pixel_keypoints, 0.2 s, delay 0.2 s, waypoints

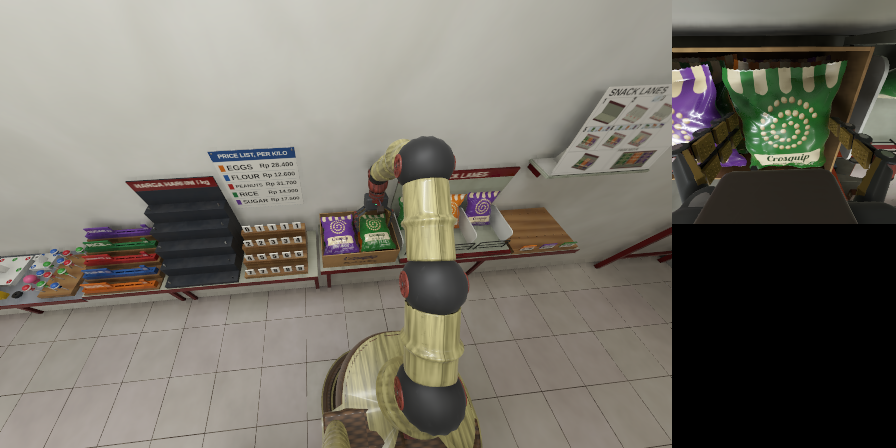R 170 14 1036, 2 74 67, 99 -10 8, 132. Base. Head -6 53. Camera 1791, 0 -60 -80

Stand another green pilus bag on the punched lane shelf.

R538474505523507507547503504 B500500500
